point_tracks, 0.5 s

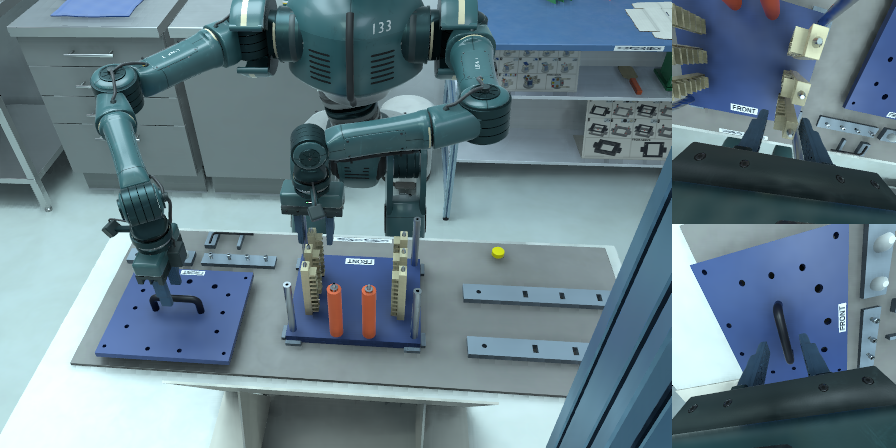R -308 122 1084, 4 74 67, 9 -67 74, 42. L -39 25 1117, 3 74 67, -99 -5 10, 44. Base. Camera 901, -4 -74 -67
0: (153.9, 242.0, 1.003)
1: (164.6, 301.2, 1.061)
2: (174.8, 276.1, 1.107)
10: (311.1, 186.8, 1.036)
11: (298.3, 234.9, 1.120)
12: (331.2, 236.6, 1.114)
base: (0.000, 0.000, 0.000)

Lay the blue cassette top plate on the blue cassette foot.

0: (153.9, 241.8, 1.003)
1: (164.6, 301.1, 1.061)
2: (174.8, 276.0, 1.107)
10: (282.9, 157.9, 1.024)
11: (277.1, 208.9, 1.107)
12: (300.4, 210.0, 1.102)
